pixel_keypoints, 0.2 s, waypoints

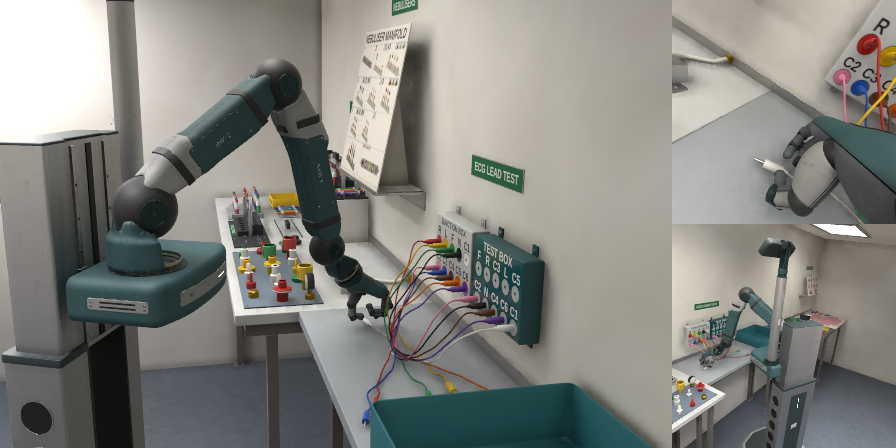R 74 222 1579, -6 90 44, 97 -6 25, 11, tips 17 29 107, 18 66 108, 7 43 74. Base. Camera 575, 0 -98 -22

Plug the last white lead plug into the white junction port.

R535583501524651501539648502t500500501i500500500m500500500
